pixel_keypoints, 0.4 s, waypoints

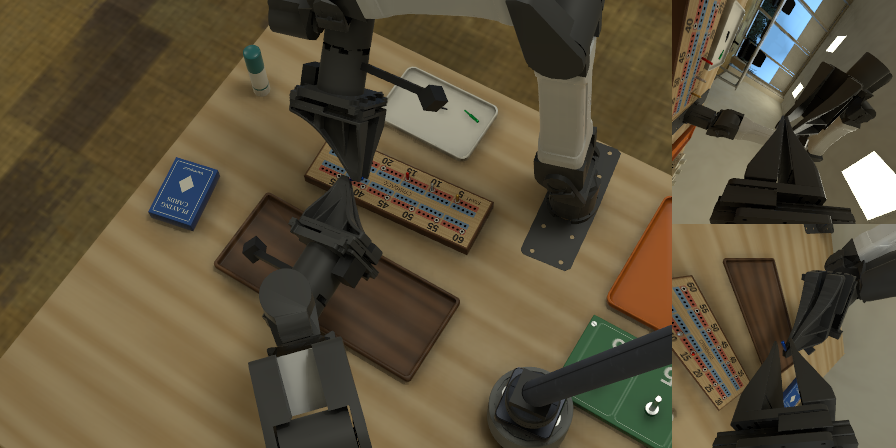R 30 -65 1267, -14 93 35, -51 24 -82, 16. L 7 -48 1281, 52 -82 23, -48 -51 -71, 1. Camera 2055, -9 -44 -89

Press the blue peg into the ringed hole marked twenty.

R565292489533415500518424500 L475578491505442502513452498
